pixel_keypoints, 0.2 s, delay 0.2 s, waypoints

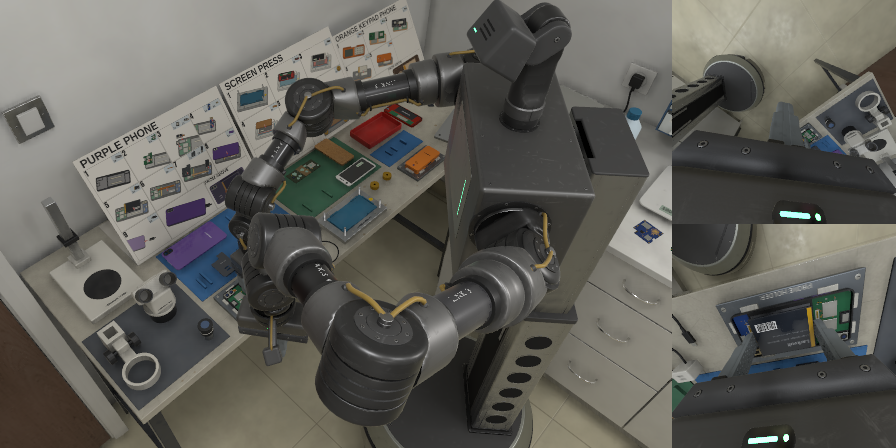R -185 131 1361, 0 66 75, -70 54 -47, 79. L -97 214 958, 0 66 75, -99 -13 11, 0. Base. Camera 1967, 0 -66 -75

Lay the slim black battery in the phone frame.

R418535502438564500410597504 L438627500 B500500500
